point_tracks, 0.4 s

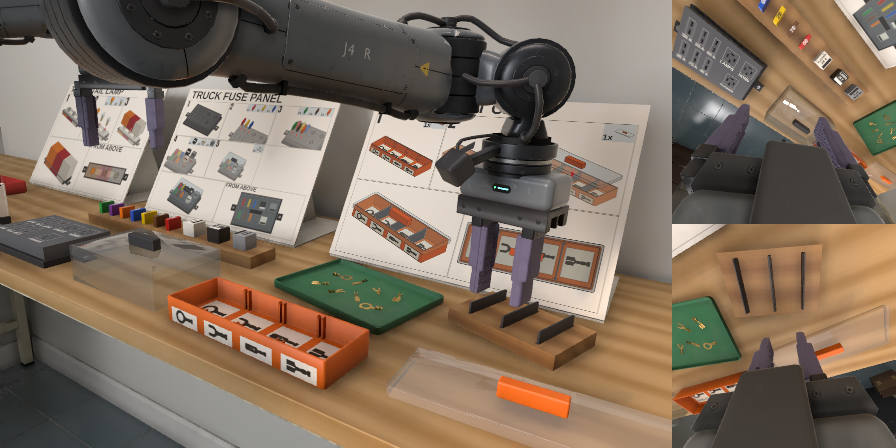R 173 65 522, -3 96 27, 70 22 -68, 35. L -327 -131 761, -2 96 27, 100 4 -8, 94. Base. Camera 281, 2 -96 -27
0: (514.5, 172.0, 0.489)
1: (476.2, 277.1, 0.541)
2: (524.6, 292.9, 0.503)
10: (114.9, 55.6, 0.729)
11: (158.5, 139.0, 0.757)
12: (87.1, 136.7, 0.766)
base: (0.000, 0.000, 0.000)

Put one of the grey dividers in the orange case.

0: (573.6, 192.5, 0.508)
1: (536.6, 293.0, 0.558)
2: (578.0, 308.1, 0.522)
10: (115.1, 55.7, 0.728)
11: (158.6, 139.2, 0.756)
12: (87.3, 136.8, 0.766)
